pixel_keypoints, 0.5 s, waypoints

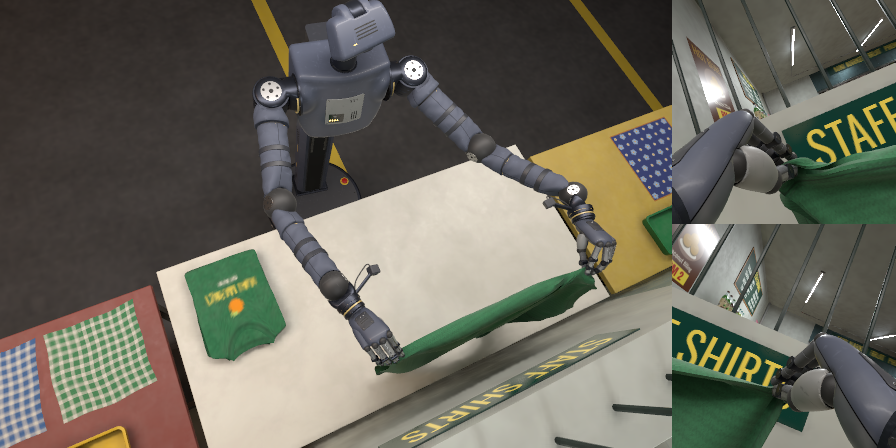R 147 312 1009, 56 76 32, 30 18 -94, 0, tips 15 41 125, 22 51 126, 4 50 124, -12 46 122, -28 49 109. L 688 124 1143, -7 98 17, -30 -18 94, 0, tips 16 -36 125, 22 -51 126, 2 -49 126, -13 -47 122, -27 -49 109. Base. Camera 1584, 11 -35 -93

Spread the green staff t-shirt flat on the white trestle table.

R508602655530643652532648655t504537480i496478489m501492496l500501500 L707490633697545633703548635t504463481i496522489m503512494r500500500l500500500 B500500500
